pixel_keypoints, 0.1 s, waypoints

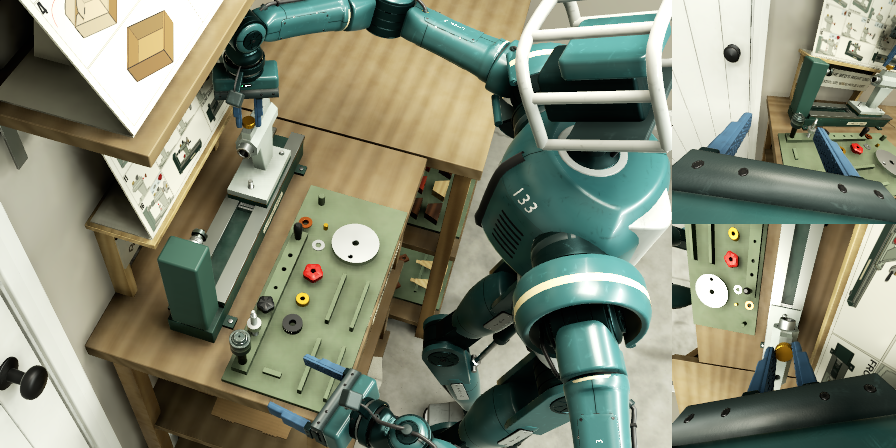R -160 -191 1441, -4 59 80, -99 7 -10, 23. L -64 249 1215, -82 -28 49, 54 -66 53, 86. Base. Camera 1324, 4 -59 -80

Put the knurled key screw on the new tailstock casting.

R409268500417345497407339503 L522785500477701500438779500 B500500500
